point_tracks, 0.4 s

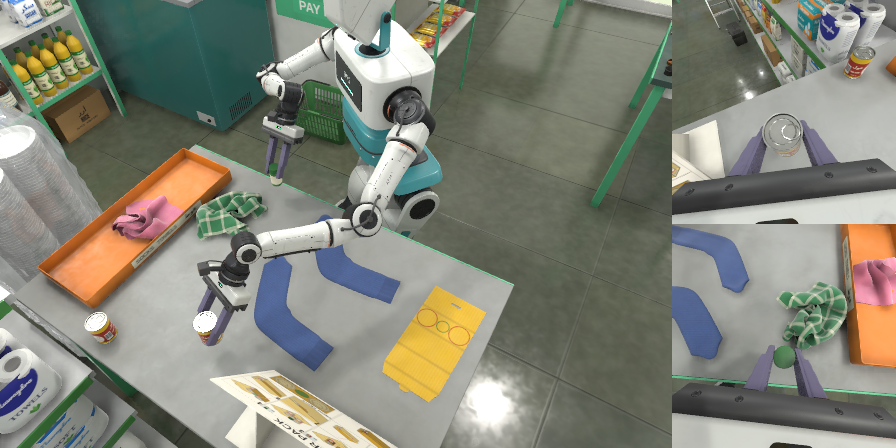R -199 -167 1525, -24 87 42, -82 -41 39, 35. L -327 269 1183, -46 83 33, -65 -56 51, 56. Base. Camera 1172, -4 -65 -76
0: (280.5, 135.6, 1.474)
1: (279.8, 174.2, 1.514)
2: (266.7, 167.9, 1.535)
10: (222.4, 293.2, 1.144)
11: (196.7, 320.4, 1.203)
12: (212.2, 341.0, 1.163)
base: (0.000, 0.000, 0.000)

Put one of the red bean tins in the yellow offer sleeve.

0: (266.4, 116.5, 1.500)
1: (262.6, 153.2, 1.546)
2: (257.9, 151.1, 1.554)
10: (253.9, 280.9, 1.137)
11: (228.4, 313.7, 1.187)
12: (245.9, 329.3, 1.157)
